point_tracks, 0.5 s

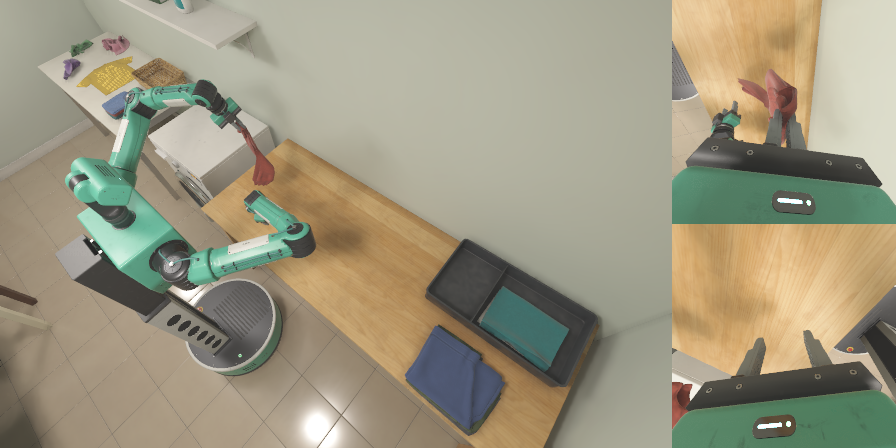R -329 -34 1532, 5 31 95, -10 95 -30, 56. L -392 -399 1318, 37 32 87, 73 -68 -6, 7. Base. Camera 1415, -8 -53 -84
0: (259.8, 207.2, 1.417)
1: (267.8, 208.6, 1.543)
2: (265.2, 223.6, 1.520)
10: (220.6, 108.1, 1.213)
11: (242.7, 124.2, 1.317)
12: (238.0, 128.8, 1.319)
base: (0.000, 0.000, 0.000)

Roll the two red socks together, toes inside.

0: (260.3, 201.8, 1.424)
1: (268.7, 200.2, 1.549)
2: (270.6, 216.1, 1.533)
10: (229.4, 104.2, 1.228)
11: (249.3, 119.7, 1.336)
12: (245.1, 124.6, 1.336)
